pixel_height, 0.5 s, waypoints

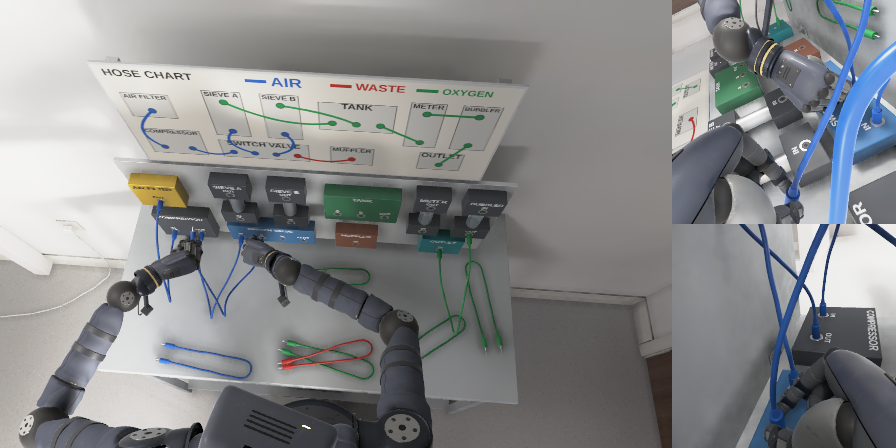R -227 1345 549, 2 71 71, -100 0 2, 1, tips 16 35 124, 16 59 126, 7 45 62, -10 43 55, -22 42 50. L -380 1190 504, 9 28 96, -100 0 10, 1, tips 16 -35 124, 16 -57 125, 7 -45 62, -10 -43 56, -22 -42 51. Base. Camera 1442, 0 91 42, 100 1 0

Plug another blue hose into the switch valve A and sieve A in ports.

R262241095501497499499t500523490i504475489m500500501r500500500l500500500 L191239252500500500499t501471487i506529485m500500500r500500500l500500500
